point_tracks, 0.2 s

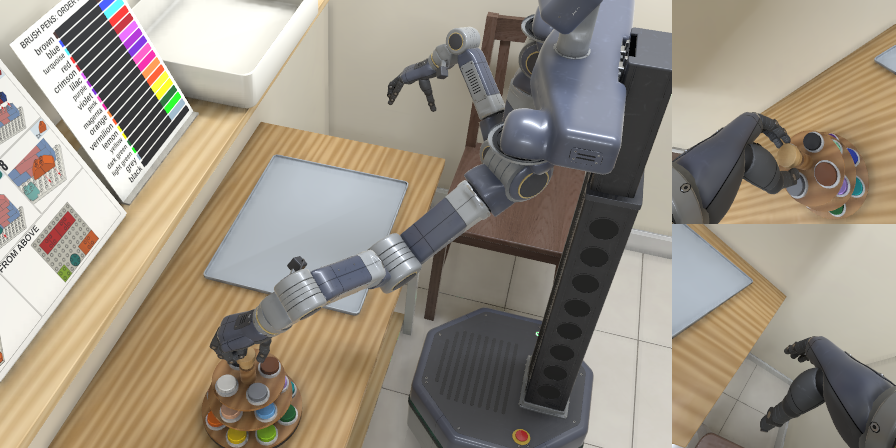R 207 -327 2115, 0 72 70, -95 -22 22, 96, tips 15 -12 123, 21 106 124, 4 106 125, -13 107 122, -28 104 102. L -167 240 1430, 0 72 69, 98 12 -13, 40, tips 16 -19 124, 24 -74 126, 6 -74 125, -10 -42 56, -22 -42 51. Base. Camera 1357, 0 -72 -70
0: (414.3, 64.7, 2.032)
1: (432.0, 106.6, 2.103)
2: (390.5, 98.8, 2.128)
3: (0.015, -0.012, 0.123)
4: (0.021, 0.106, 0.124)
5: (0.004, 0.106, 0.125)
6: (-0.013, 0.107, 0.122)
7: (-0.028, 0.104, 0.102)
10: (238.4, 311.9, 1.347)
11: (259.9, 356.1, 1.426)
12: (228.1, 351.3, 1.434)
13: (0.016, -0.019, 0.124)
14: (0.024, -0.074, 0.126)
15: (0.006, -0.074, 0.125)
16: (-0.010, -0.042, 0.056)
17: (-0.022, -0.042, 0.051)
base: (0.000, 0.000, 0.000)

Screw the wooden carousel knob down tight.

0: (414.4, 64.6, 2.032)
1: (432.0, 106.6, 2.103)
2: (390.5, 98.8, 2.128)
10: (238.2, 311.4, 1.347)
11: (260.8, 349.9, 1.435)
12: (227.0, 356.4, 1.425)
13: (0.016, -0.018, 0.124)
14: (0.024, -0.076, 0.126)
15: (0.006, -0.075, 0.125)
16: (-0.010, -0.041, 0.061)
17: (-0.021, -0.039, 0.055)
